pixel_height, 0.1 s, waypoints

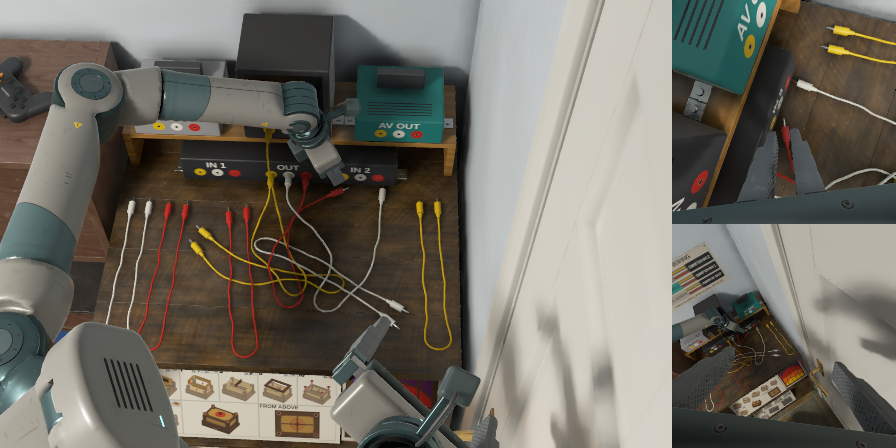R 81 850 390, 22 69 69, 73 36 -58, 128. L -21 1448 1088, 23 95 19, 42 8 -90, 17. Base. Camera 1527, -1 83 56, 100 1 0

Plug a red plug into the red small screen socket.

R430379677499500500500 L334173075500498500500 B500500499
